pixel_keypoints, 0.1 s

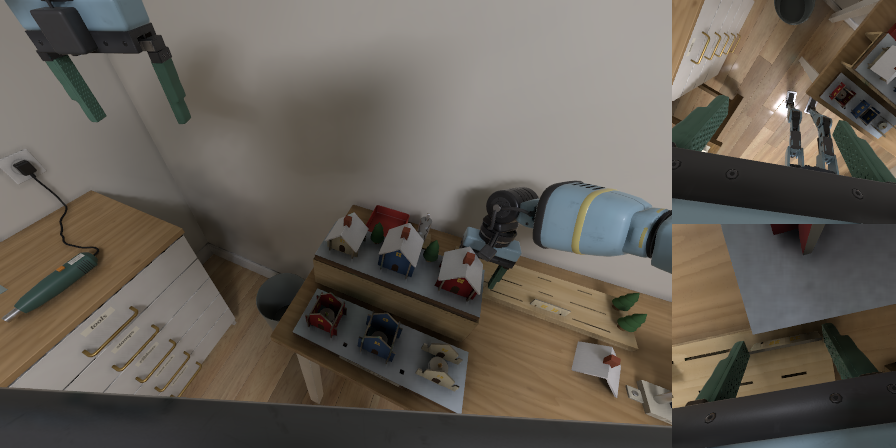R 340 131 664, -9 81 58, -91 -31 29, 77. L -266 -150 357, 0 69 73, 100 3 -3, 110. Base. Camera 1415, 0 -69 -72

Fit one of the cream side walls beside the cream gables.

R654525509655591509614569508 L238156500 B500500500
